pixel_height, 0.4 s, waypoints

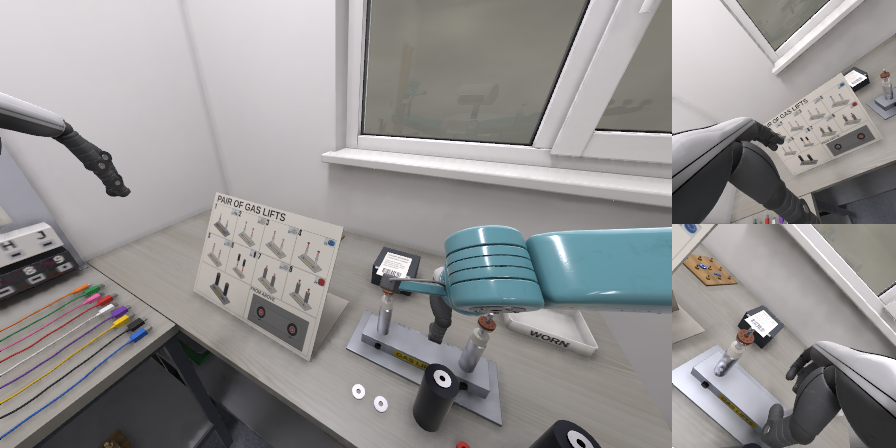R 173 334 261, 0 100 0, 45 0 89, 25, tips 17 19 107, 16 74 108, 6 43 74. L -305 102 229, 0 100 0, -21 0 -98, 96, tips 15 12 123, 21 -106 124, 4 -106 125. Base. Head 12 29. Camera 500, 0 48 88, 100 0 0

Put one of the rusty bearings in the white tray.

R435319167500500500501t500500500i501500500m500500500 L060204398500500500500 B535494506
